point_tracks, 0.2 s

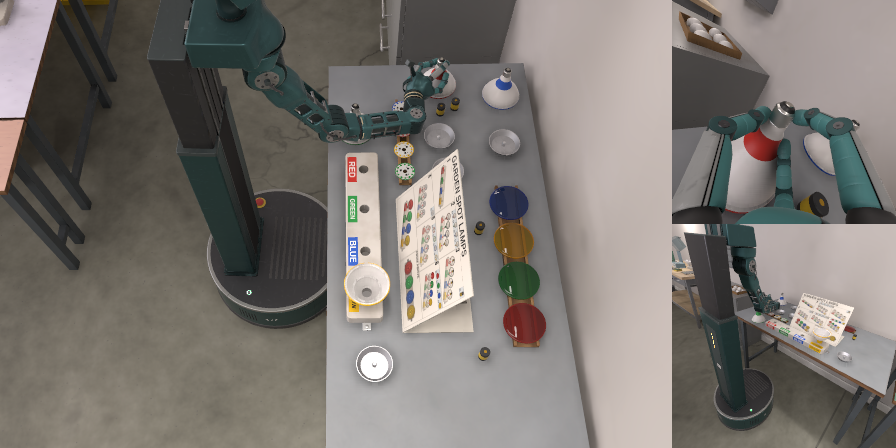R 339 -501 2121, 67 -64 38, 74 58 -34, 36, tips 0 -27 156, 17 10 153, -28 16 153. Base. Camera 1741, -3 -47 -88
0: (417.6, 87.2, 2.075)
1: (434.1, 61.8, 2.130)
2: (448.0, 70.5, 2.111)
3: (0.000, -0.027, 0.156)
4: (0.017, 0.010, 0.153)
5: (-0.028, 0.016, 0.153)
base: (0.000, 0.000, 0.000)

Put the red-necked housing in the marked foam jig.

0: (417.7, 87.2, 2.075)
1: (436.0, 63.0, 2.128)
2: (446.2, 69.4, 2.114)
3: (0.000, 0.001, 0.143)
4: (0.012, 0.007, 0.151)
5: (-0.024, 0.014, 0.153)
